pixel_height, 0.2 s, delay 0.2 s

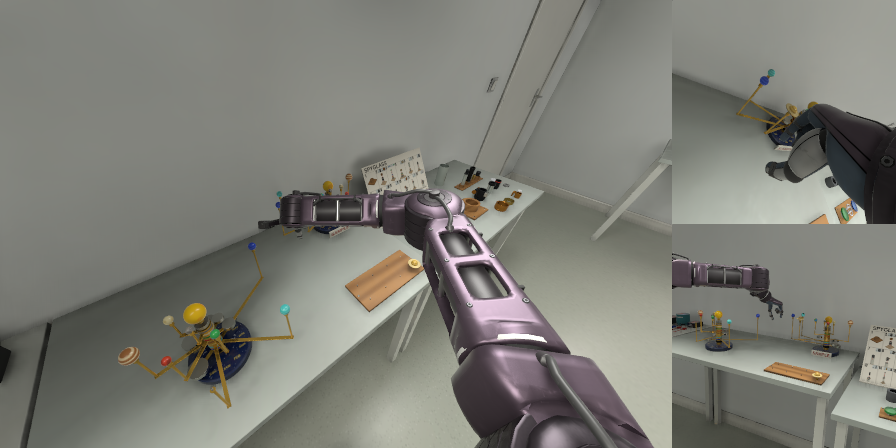R -104 435 514, -1 98 19, -6 -19 98, 21, tips 13 16 104, 13 62 105, 5 37 62, -8 34 54, -18 34 49. Base. Camera 638, 0 63 78, 100 0 0

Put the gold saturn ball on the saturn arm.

R335228183516520499499t500500500i500500500m500500500r500500501l500499500
